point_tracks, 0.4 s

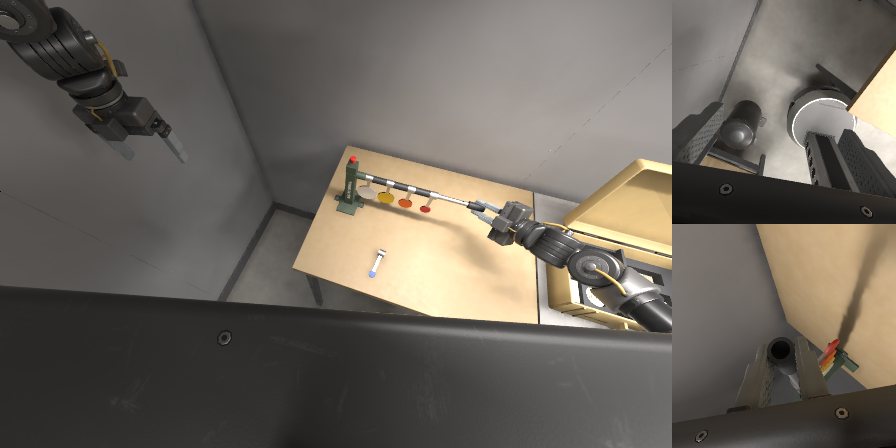R 422 -49 721, -40 -50 77, -19 87 46, 21. L -386 -148 521, 0 48 88, 100 6 -3, 110. Camera 776, 0 -48 -88
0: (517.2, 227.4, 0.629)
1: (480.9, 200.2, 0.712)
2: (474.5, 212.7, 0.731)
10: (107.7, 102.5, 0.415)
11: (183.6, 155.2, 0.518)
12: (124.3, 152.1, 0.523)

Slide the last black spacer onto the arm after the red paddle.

0: (504.0, 223.4, 0.634)
1: (467.9, 200.0, 0.721)
2: (464.9, 206.3, 0.731)
10: (107.6, 102.5, 0.415)
11: (183.5, 155.2, 0.518)
12: (124.2, 152.2, 0.523)
